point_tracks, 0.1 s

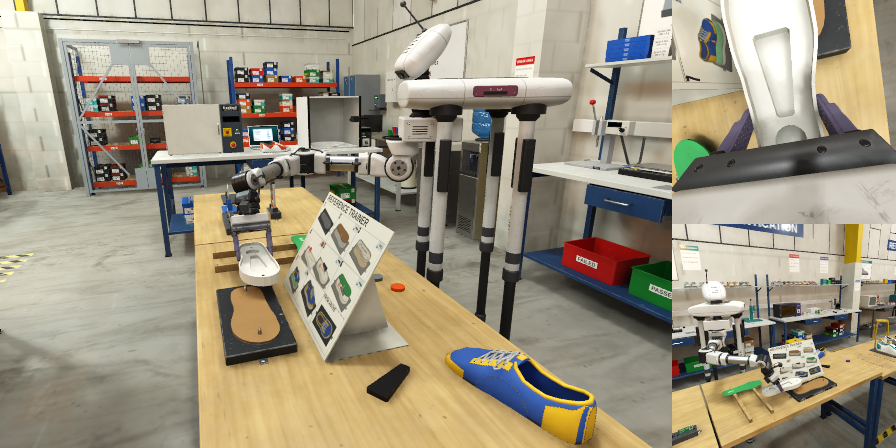R -241 92 1243, 16 98 -15, -94 11 -31, 83. Base. Camera 513, -1 -96 -28
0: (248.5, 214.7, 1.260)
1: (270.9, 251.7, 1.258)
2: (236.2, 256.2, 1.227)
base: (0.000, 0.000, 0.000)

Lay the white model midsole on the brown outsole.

0: (246.9, 219.1, 1.205)
1: (268.8, 258.0, 1.202)
2: (235.6, 262.6, 1.173)
